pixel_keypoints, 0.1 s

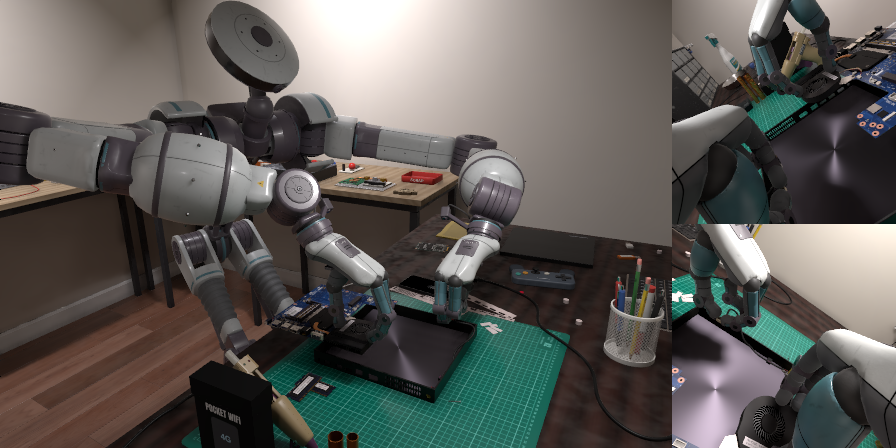R 43 176 844, 4 95 30, 84 13 -52, 51, tips 20 17 153, 30 86 154, 6 91 155. L 219 186 911, -5 98 21, 57 -15 81, 0, tips 24 -45 133, 27 -70 135, 9 -55 84. Base. Camera 1273, -3 -95 -31

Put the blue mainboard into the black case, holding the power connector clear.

R540559492528647488557659496t504538492i499477493m500486496 L624552496620640495615644495t501492496i501507496m500499497 B500500500
